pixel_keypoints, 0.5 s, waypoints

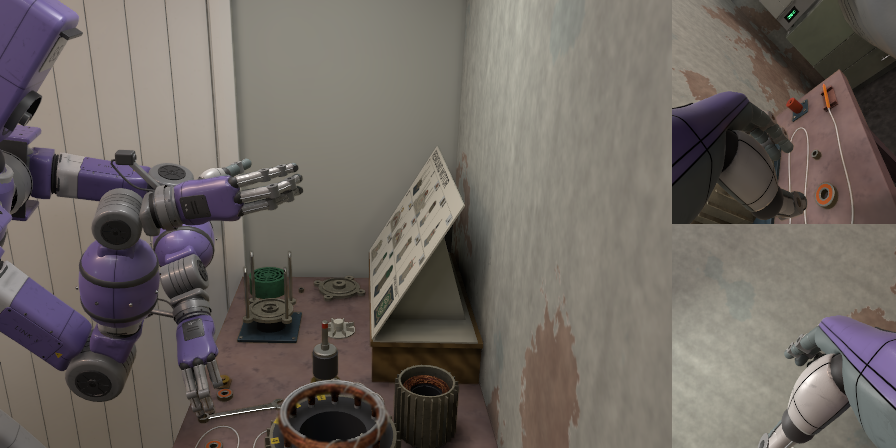R -102 -81 955, 73 -40 56, 66 17 -73, 96, tips 15 -12 123, 21 106 124, 4 106 125, -13 107 122. L -219 297 1087, 24 96 14, -19 -9 98, 43, tips 15 -18 124, 24 -76 126, 6 -76 125, -10 -40 66. Base. Camera 747, 0 -94 -35

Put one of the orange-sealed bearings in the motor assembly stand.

R362463500409411500454423500t500500500 L372736491377810510379843519t500500500i500500500m500500500r500500500 B500500500
